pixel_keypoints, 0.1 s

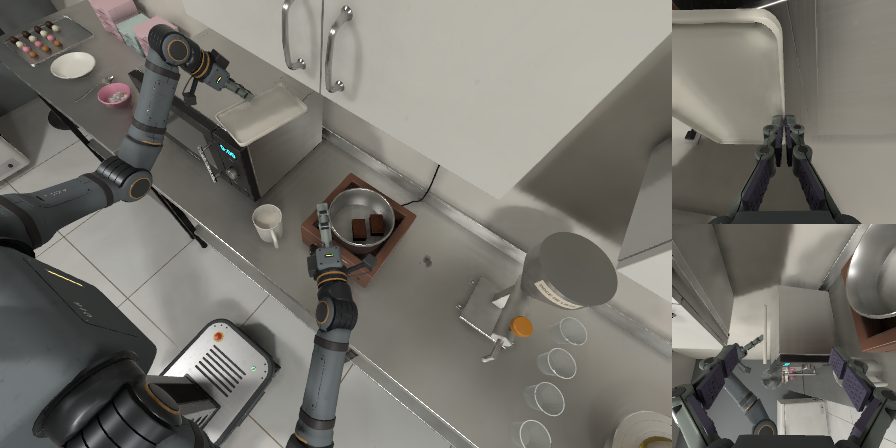R -28 -10 728, -13 -81 58, 5 58 82, 106. L -252 -362 861, 45 8 89, -63 -68 38, 2. Camera 1860, 7 -46 -89

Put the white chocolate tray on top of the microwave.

R493559500 L362258533393286531397289536
